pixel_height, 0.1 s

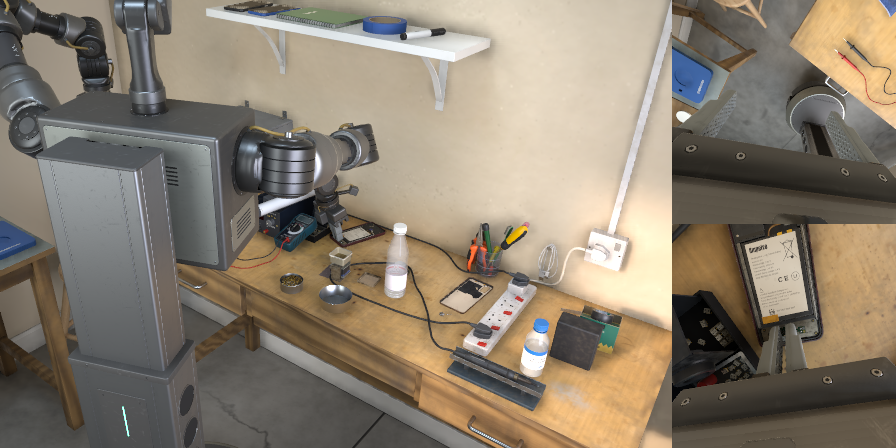R 30 930 1623, 25 96 16, 56 0 -83, 6. L -628 630 1621, 0 100 0, 97 0 -25, 110. Base. Camera 950, 1 48 88, 100 -3 0

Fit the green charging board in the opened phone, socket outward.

R337235020500500500504 L104136320 B500500500
